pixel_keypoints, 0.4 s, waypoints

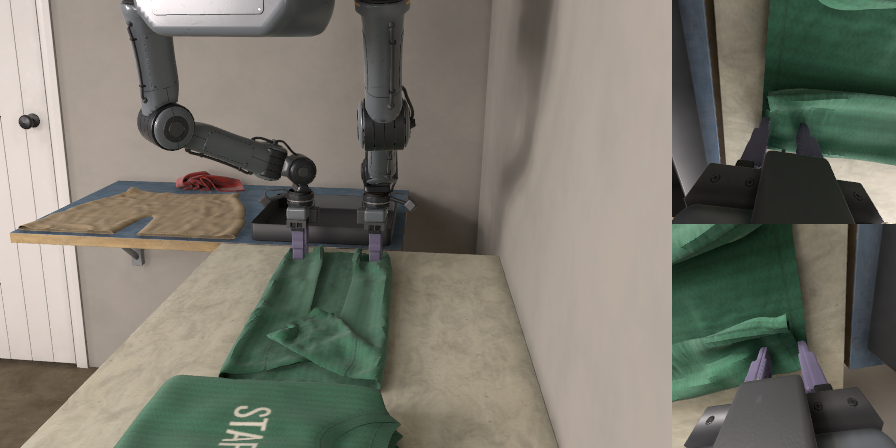R 99 73 1666, 0 96 28, 15 -27 95, 40. L -89 68 1690, 0 96 27, -15 27 -95, 39. Base. Camera 546, 0 -96 -27

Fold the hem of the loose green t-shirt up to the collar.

R539474500538549502540539498 L462472500462545502465536498 B500500500
